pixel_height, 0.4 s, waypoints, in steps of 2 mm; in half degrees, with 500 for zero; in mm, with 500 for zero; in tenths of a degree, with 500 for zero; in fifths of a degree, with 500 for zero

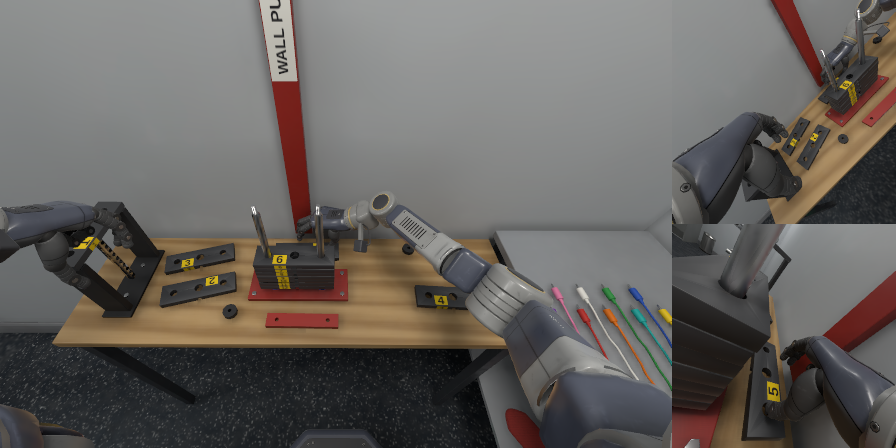R -57 621 499, -33 94 9, -90 -35 25, 68, tips 15 5 124, 24 88 126, 6 88 126, -10 41 66, -21 39 59. L -365 369 260, 1 100 0, -26 0 -97, 63, tips 15 -7 124, 24 -85 126, 6 -85 126, -10 -41 66, -21 -39 59. Base. Head 0 48. Camera 1421, 0 74 67, 100 0 0

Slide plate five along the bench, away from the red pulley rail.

R321242396500500500499t500500500i500500500m500500500r500500500l500500500 L101258526500500500499t500500500i500500500m500499500r500500499l500500500 B500500500 E500500
